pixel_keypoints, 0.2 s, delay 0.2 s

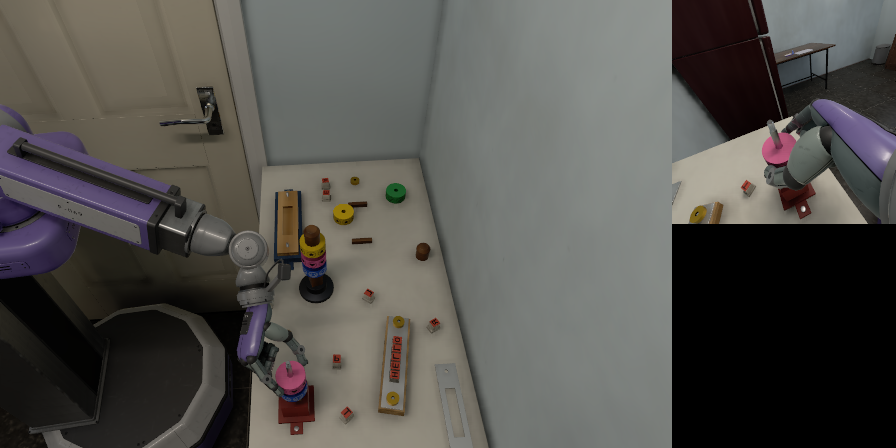R -83 265 876, 64 74 22, -57 64 -52, 29, tips 15 12 122, 16 79 123, 7 32 70, -8 28 65, -17 31 56. Base. Camera 982, -2 -64 -77

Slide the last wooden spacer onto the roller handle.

R405651496461703499441742494t500496500i499508500m500504516r499502507l499501512
